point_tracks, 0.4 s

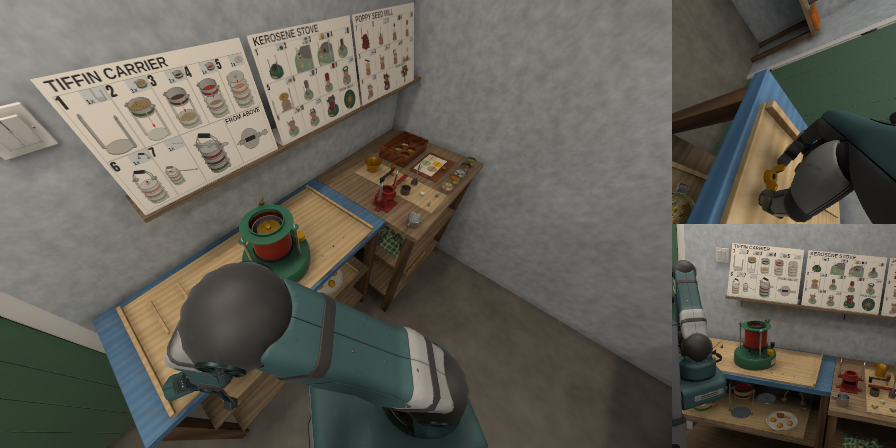R -376 403 639, -19 30 94, -90 32 -28, 19, tips 16 24 124, 15 71 125, 7 44 74. Base. Camera 773, 0 -66 -75
0: (173.8, 390.7, 0.527)
1: (201.4, 371.2, 0.645)
2: (185.8, 378.4, 0.634)
3: (0.016, 0.024, 0.124)
4: (0.015, 0.071, 0.125)
5: (0.007, 0.044, 0.074)
base: (0.000, 0.000, 0.000)

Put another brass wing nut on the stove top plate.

0: (173.7, 390.9, 0.527)
1: (198.0, 372.8, 0.642)
2: (189.2, 376.8, 0.636)
3: (0.016, 0.031, 0.123)
4: (0.016, 0.063, 0.124)
5: (0.007, 0.044, 0.071)
